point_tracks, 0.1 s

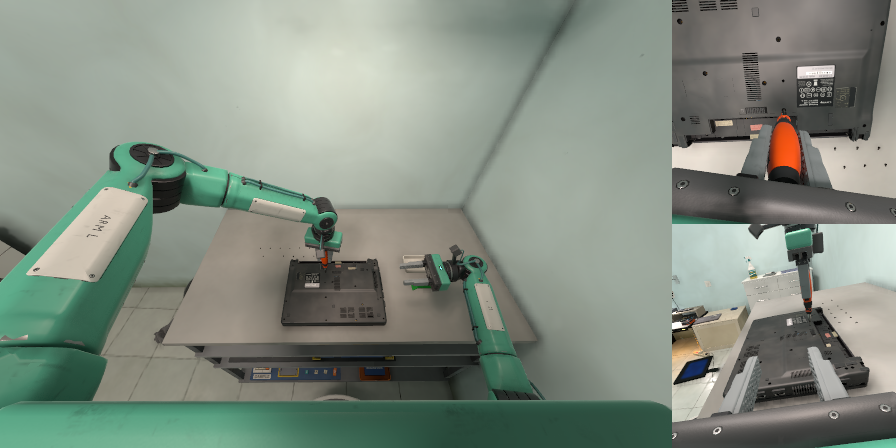R 227 164 733, -99 9 8, -1 -72 69, 50. L -39 116 770, 0 70 72, -98 -16 15, 26. Base. Head 0 46. Camera 760, 0 -69 -72
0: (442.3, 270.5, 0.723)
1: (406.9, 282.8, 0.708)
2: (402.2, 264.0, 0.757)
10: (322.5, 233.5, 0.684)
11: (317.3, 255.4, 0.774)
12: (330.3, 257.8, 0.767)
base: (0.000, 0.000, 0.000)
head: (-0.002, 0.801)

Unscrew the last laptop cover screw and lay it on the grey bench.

0: (442.2, 270.4, 0.723)
1: (406.8, 282.6, 0.709)
2: (402.1, 263.9, 0.758)
10: (322.4, 234.7, 0.687)
11: (321.2, 258.2, 0.772)
12: (326.7, 256.7, 0.776)
